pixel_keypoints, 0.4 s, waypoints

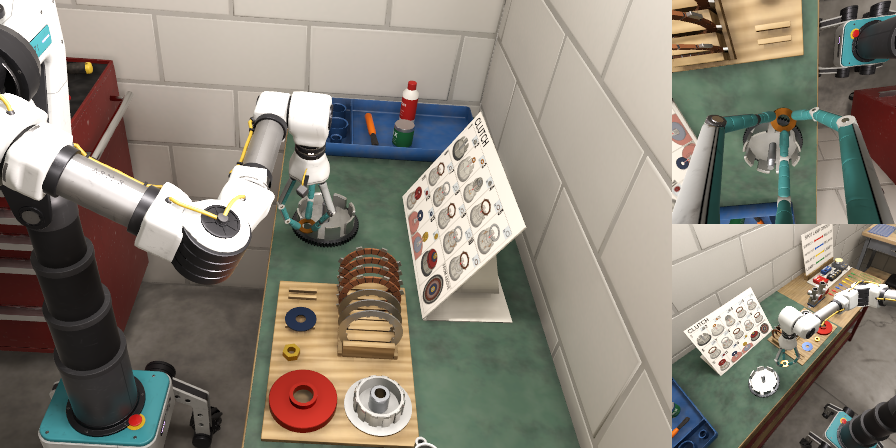R -64 -4 1359, -7 68 73, -78 -49 39, 28, tips 0 -21 198, 19 9 199, -17 10 199. Base. Camera 977, 7 -76 -64

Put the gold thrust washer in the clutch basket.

R494379573498448564485441557t500509497i484493495m514491495 B500500500
